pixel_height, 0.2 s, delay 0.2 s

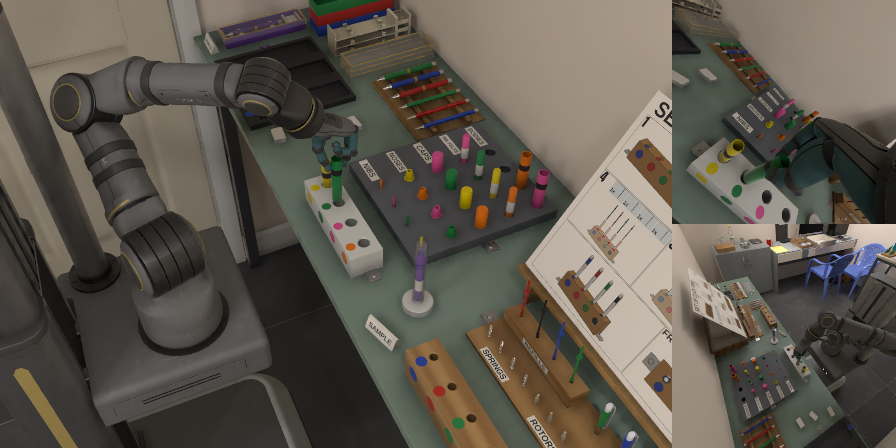R -28 761 863, 0 100 0, 92 0 39, 6, tips 13 25 105, 13 50 106, 6 37 56. Base. Camera 872, -3 72 69, 100 4 0

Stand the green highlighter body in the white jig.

R338165104500500500494t501506498i500494498m500500501 B500500500
